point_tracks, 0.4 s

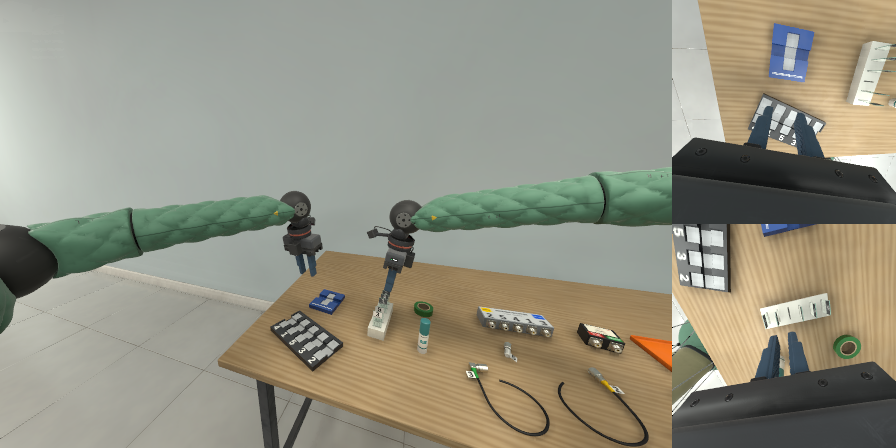R 154 177 648, -14 94 32, 40 -24 89, 13. L -88 145 698, 13 93 35, 86 8 -51, 31. Camera 496, 0 -96 -26
0: (398.0, 246.6, 0.610)
1: (387.2, 286.9, 0.634)
2: (389.4, 281.4, 0.663)
10: (299.8, 234.5, 0.656)
11: (313.5, 271.1, 0.685)
12: (300.5, 268.1, 0.711)

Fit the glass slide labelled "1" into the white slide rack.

0: (402.4, 244.7, 0.580)
1: (389.8, 290.7, 0.586)
2: (394.1, 278.6, 0.648)
10: (300.0, 234.6, 0.656)
11: (313.6, 271.1, 0.685)
12: (300.6, 268.1, 0.711)
